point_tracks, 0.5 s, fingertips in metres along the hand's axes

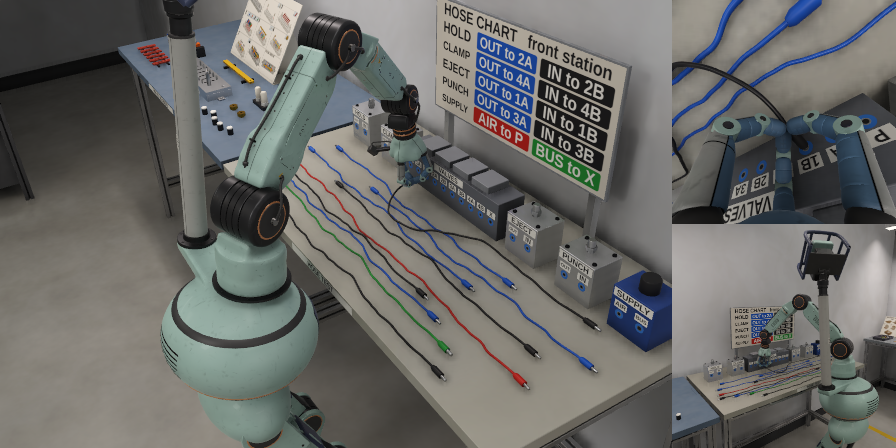R 204 -109 1860, 20 78 59, 56 -58 59, 0, tips 0 -6 133, 11 6 133, -5 2 133. Base. Camera 1004, -7 -83 -56
0: (405.9, 143.4, 1.789)
1: (410.1, 183.9, 1.854)
2: (413.9, 179.7, 1.866)
3 thumb: (0.000, -0.006, 0.133)
4 index: (0.011, 0.006, 0.133)
5 middle: (-0.005, 0.002, 0.133)
base: (0.000, 0.000, 0.000)

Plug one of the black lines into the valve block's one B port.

0: (403.2, 146.3, 1.787)
1: (412.0, 184.6, 1.856)
2: (415.6, 179.8, 1.866)
3 thumb: (0.000, 0.005, 0.125)
4 index: (-0.005, -0.003, 0.121)
5 middle: (0.011, -0.005, 0.120)
